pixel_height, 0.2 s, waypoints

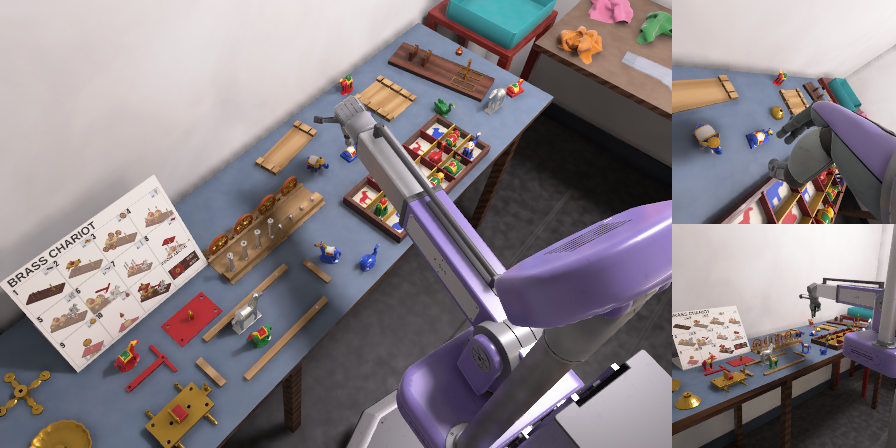R 106 1233 1173, 6 100 -1, 16 0 99, 33, tips 15 24 122, 24 71 123, 6 72 123, -9 32 78, -18 32 70. Base. Camera 1405, 4 82 57, 100 -5 0

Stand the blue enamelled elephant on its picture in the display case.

R328132172501528500501t500500500i500500500m500500500r500500500l500500500 B500500500
